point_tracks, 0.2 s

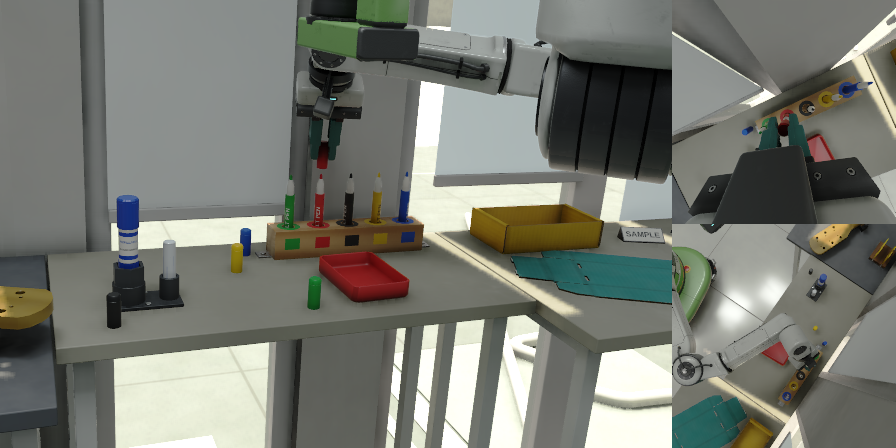R -20 -116 1207, -10 74 66, 99 3 12, 16. Camera 420, 7 -95 -30
0: (329.8, 80.9, 1.127)
1: (310.6, 147.3, 1.205)
2: (333.6, 148.3, 1.209)

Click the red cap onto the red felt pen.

0: (329.5, 82.7, 1.130)
1: (315.3, 148.8, 1.209)
2: (328.2, 149.4, 1.211)
